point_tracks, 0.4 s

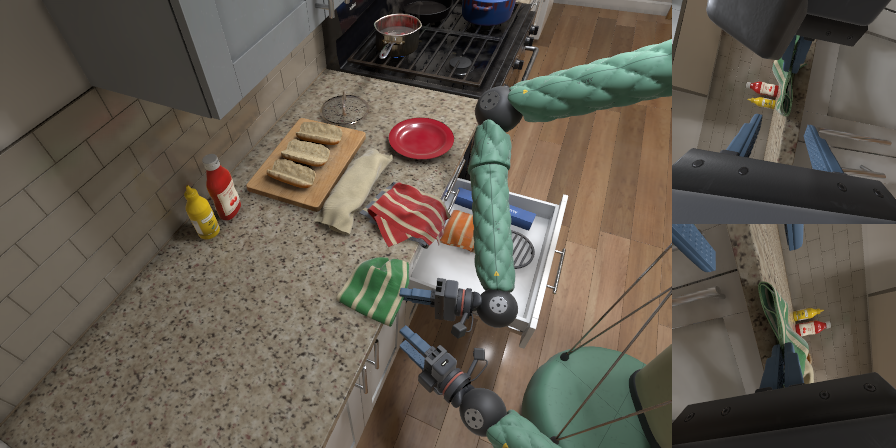R 166 169 1043, -95 -10 30, -17 -65 -74, 4. L 157 259 970, -63 -53 57, 12 66 74, 60. Base. Camera 1366, -8 -64 -76
0: (455.6, 300.9, 1.007)
1: (404.2, 296.0, 1.052)
2: (403.7, 290.6, 1.034)
10: (447.0, 378.1, 0.902)
11: (405.2, 346.9, 1.000)
12: (405.3, 330.3, 0.941)
base: (0.000, 0.000, 0.000)

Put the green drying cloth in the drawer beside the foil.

0: (457.8, 301.6, 1.005)
1: (406.2, 296.7, 1.048)
2: (405.8, 291.8, 1.032)
10: (439.3, 365.0, 0.922)
11: (398.1, 336.7, 1.019)
12: (397.8, 319.6, 0.960)
